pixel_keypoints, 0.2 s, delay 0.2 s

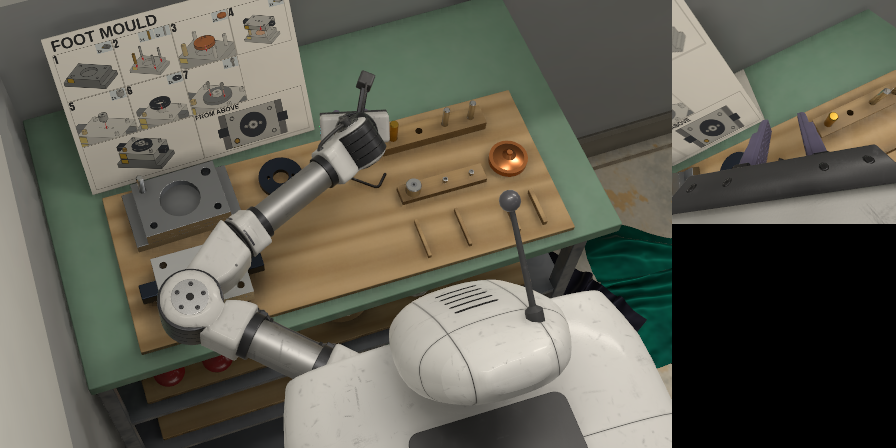R 26 -186 1873, -5 -28 96, 100 -5 3, 38. Base. Camera 1684, 1 -48 -88

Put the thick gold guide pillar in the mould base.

R564352516541333515574332515 B500500500
